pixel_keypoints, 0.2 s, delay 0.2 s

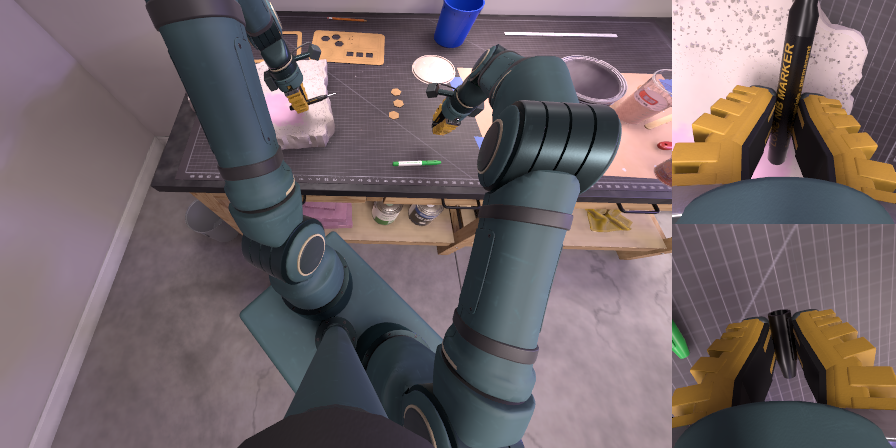R 303 -293 657, -13 13 98, 8 -99 14, 10. L -98 -347 642, 30 34 89, 10 92 -39, 10. Camera 579, 0 -36 -93

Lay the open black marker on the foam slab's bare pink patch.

R620316563591365544592357546 L412249512431317519432310513
